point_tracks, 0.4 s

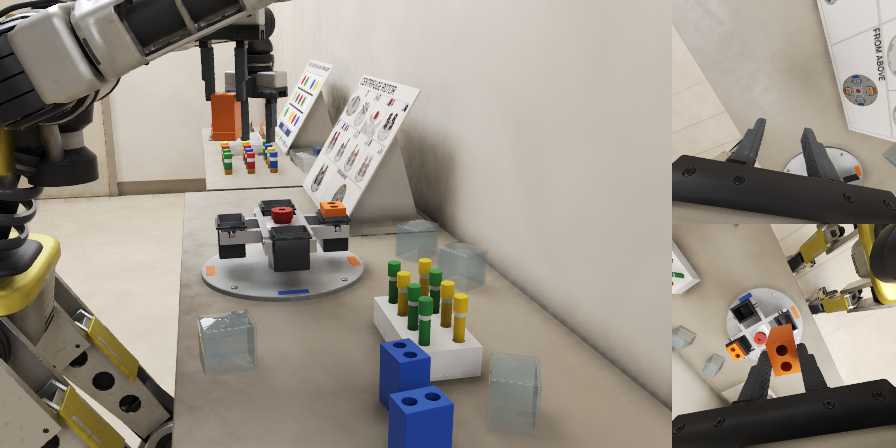R -158 -188 961, 0 96 27, -100 -2 6, 33. L -151 -171 1292, 0 96 28, 91 11 -39, 46. Base. Camera 367, 0 -96 -28
0: (220.9, 3.5, 0.928)
1: (242.7, 91.8, 0.959)
2: (206.5, 91.5, 0.962)
10: (254.7, 70.5, 1.259)
11: (271.7, 135.4, 1.280)
12: (242.0, 133.3, 1.305)
base: (0.000, 0.000, 0.000)

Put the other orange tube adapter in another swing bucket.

0: (223.6, 76.1, 0.967)
1: (241.4, 158.0, 1.003)
2: (212.5, 158.8, 0.996)
10: (254.7, 70.6, 1.259)
11: (271.7, 135.5, 1.280)
12: (241.9, 133.4, 1.305)
